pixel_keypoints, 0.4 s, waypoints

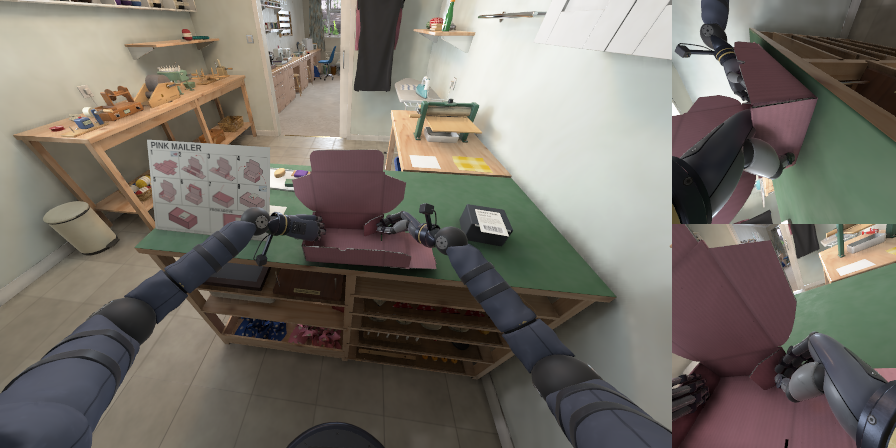R 145 11 725, -82 24 52, 27 -65 72, 0, tips 15 39 122, 21 54 125, 4 53 124, -13 57 122, -26 59 109. L -75 31 749, 15 3 99, -98 -15 16, 4, tips 16 -36 123, 21 -55 124, 5 -54 122, -12 -53 121, -28 -57 109. Base. Head 2 42. Camera 549, 0 -74 -67

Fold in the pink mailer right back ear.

R582492499544512490546501507t500491503i500509501m500509502r500505500l498503500 L467518507476515505480516506t503465482i499515493m500501500r500502499l500500500 B500500500 E499500
